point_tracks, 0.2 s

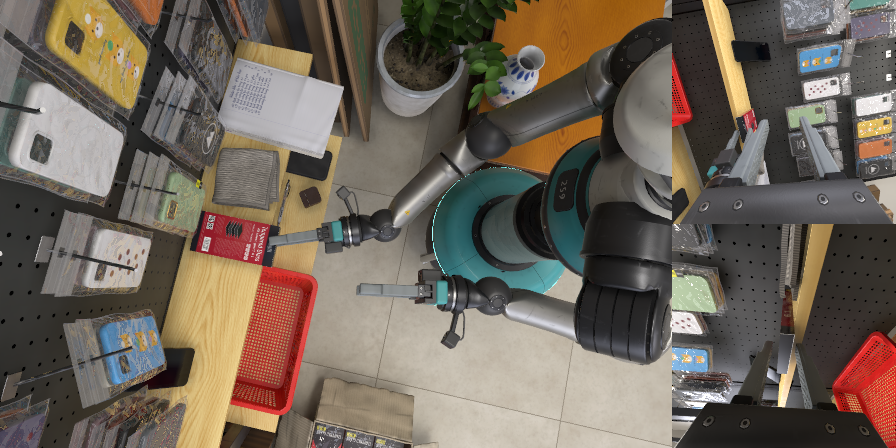R -124 36 996, -99 14 0, 1 12 99, 33. L 51 117 848, -100 -6 -5, 6 -19 -98, 45. Camera 1002, -1 -12 -99
0: (332.7, 232.1, 0.996)
1: (273.8, 239.3, 0.969)
2: (277.3, 241.5, 1.022)
10: (430.7, 292.0, 0.854)
11: (366.0, 287.7, 0.816)
12: (361.7, 289.8, 0.880)

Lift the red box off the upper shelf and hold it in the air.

0: (332.7, 232.1, 0.996)
1: (275.0, 240.1, 0.986)
2: (276.3, 240.9, 1.006)
10: (430.7, 292.0, 0.854)
11: (366.0, 287.6, 0.816)
12: (361.7, 289.8, 0.880)
